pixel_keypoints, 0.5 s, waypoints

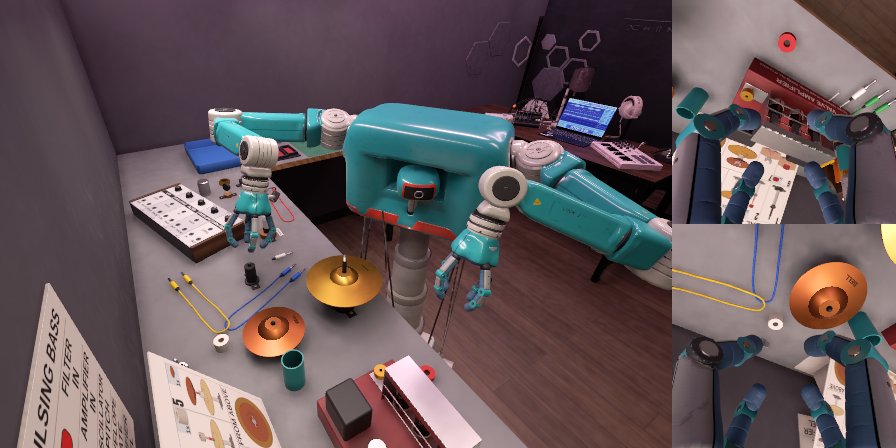R -205 45 823, -16 96 23, 36 27 -89, 50, tips 0 -32 123, 31 0 122, 0 31 122, -31 0 122. L 228 133 655, -26 93 27, 91 15 38, 55, tips 0 34 123, 34 0 123, 0 -34 123, -35 0 123. Base. Camera 725, 0 -84 -55

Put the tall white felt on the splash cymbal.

R375560464373619475390639491t500500501i502500501m500501501r499500501 L643519497632607496604603500t500500500i500500500m500501500r500500500 B501500500
